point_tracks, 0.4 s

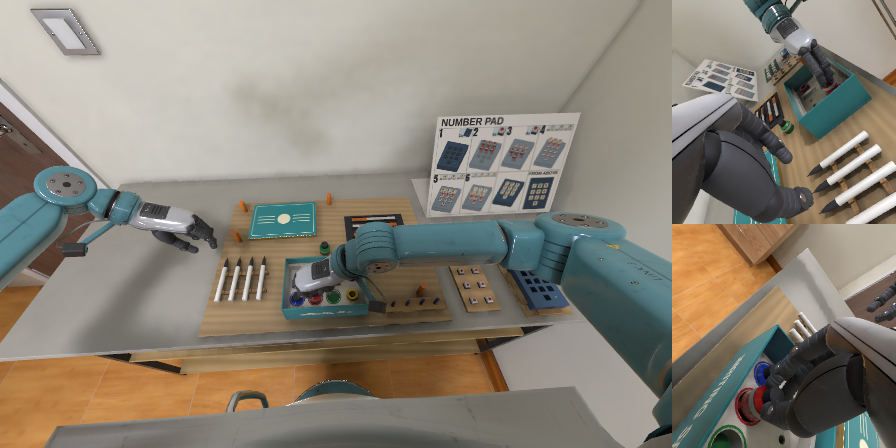R -48 154 538, -6 51 86, -100 1 -7, 11, tips 15 35 124, 24 60 126, 6 60 125. L -298 50 522, 20 59 78, -97 22 8, 17, tips 15 -25 125, 15 -70 125, 6 -43 74. Base. Camera 1392, 0 -62 -78
0: (312.9, 272.8, 0.435)
1: (320.8, 289.6, 0.539)
2: (307.5, 290.1, 0.537)
3: (0.015, 0.035, 0.124)
4: (0.024, 0.060, 0.126)
5: (0.006, 0.060, 0.125)
10: (159.4, 211.8, 0.428)
11: (193.9, 247.3, 0.524)
12: (209.2, 243.8, 0.521)
13: (0.015, -0.025, 0.125)
14: (0.015, -0.070, 0.125)
15: (0.006, -0.043, 0.074)
base: (0.000, 0.000, 0.000)

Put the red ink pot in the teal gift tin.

0: (313.1, 274.1, 0.439)
1: (318.6, 290.6, 0.543)
2: (310.0, 290.9, 0.541)
3: (0.016, 0.048, 0.120)
4: (0.022, 0.053, 0.123)
5: (0.006, 0.054, 0.122)
10: (159.4, 211.8, 0.428)
11: (193.8, 247.3, 0.523)
12: (209.2, 243.8, 0.521)
13: (0.015, -0.025, 0.124)
14: (0.015, -0.069, 0.125)
